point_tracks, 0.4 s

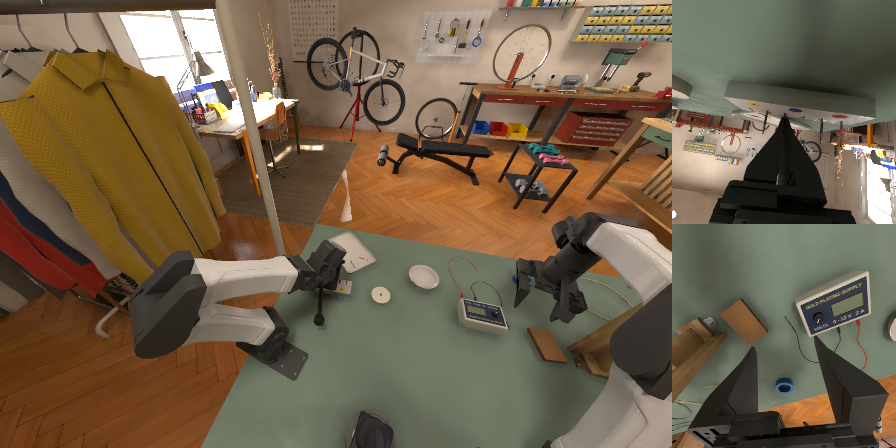R 506 220 570, 0 75 67, -88 -31 35, 75. L -14 188 734, 26 8 96, -94 -22 27, 2. Camera 655, 0 -76 -65
0: (566.3, 282.8, 0.490)
1: (556.6, 318.2, 0.553)
2: (512.1, 301.5, 0.586)
10: (318.9, 287.5, 0.618)
11: (327.7, 279.3, 0.737)
12: (334.0, 281.3, 0.731)

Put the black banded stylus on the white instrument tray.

10: (318.5, 286.3, 0.613)
11: (327.7, 278.4, 0.732)
12: (333.5, 280.2, 0.726)
